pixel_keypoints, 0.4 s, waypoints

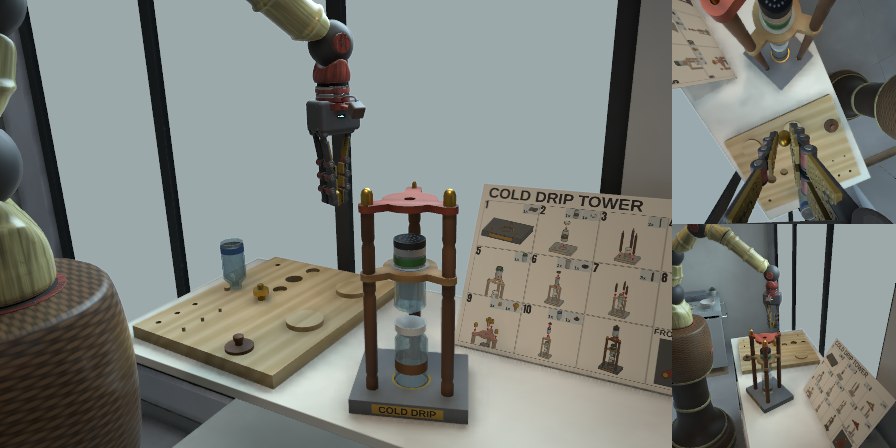R 1 -60 1112, 4 96 29, -83 19 -52, 17. Base. Camera 1403, -4 -96 -29

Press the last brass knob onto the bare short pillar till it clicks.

R545315425552414424539417429 B500500500
